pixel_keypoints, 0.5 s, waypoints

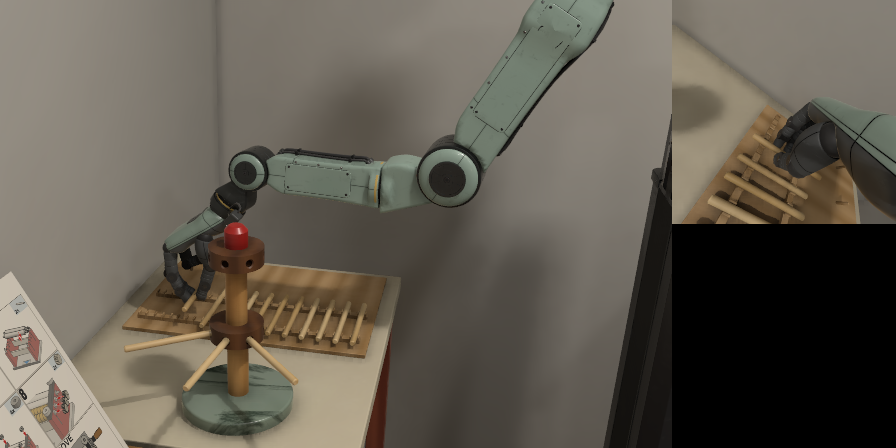R -258 123 1461, 4 94 35, -98 -3 18, 4, tips 20 45 148, 31 68 150, 8 68 149, -13 50 69. Camera 712, 3 -93 -36

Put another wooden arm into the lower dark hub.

R357502491368595492359595490t502517494i498491497m499493497r499503498
